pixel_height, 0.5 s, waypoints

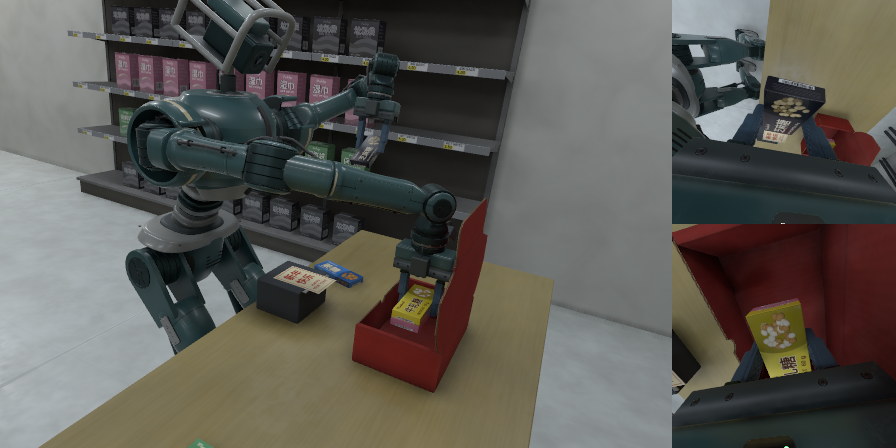R 201 442 797, 0 100 -2, 88 -1 -47, 55. L 110 215 1220, -9 98 -18, 89 0 -45, 53. Base. Camera 534, 3 34 94, 100 -9 0

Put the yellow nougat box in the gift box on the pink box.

R414321053500499500498 L370172253499500500491 B500500500
